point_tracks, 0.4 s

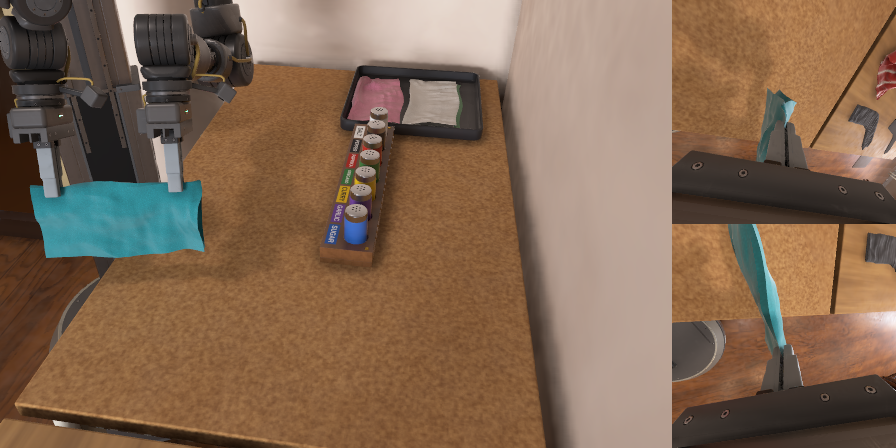R -421 -53 890, 3 97 23, 8 23 -97, 2. L -242 -61 903, 3 97 23, 8 23 -97, 2. Base. Camera 677, 0 -80 -61
0: (41.2, 105.7, 0.862)
1: (55.4, 186.2, 0.901)
2: (49.8, 188.8, 0.879)
10: (167.9, 101.6, 0.875)
11: (173.8, 183.6, 0.892)
12: (176.4, 181.2, 0.914)
base: (0.000, 0.000, 0.000)

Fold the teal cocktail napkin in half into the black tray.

0: (41.3, 107.7, 0.860)
1: (56.0, 188.1, 0.901)
2: (49.5, 191.2, 0.876)
10: (168.4, 103.6, 0.874)
11: (174.5, 185.6, 0.892)
12: (176.8, 183.4, 0.912)
base: (-0.039, 0.000, 0.002)
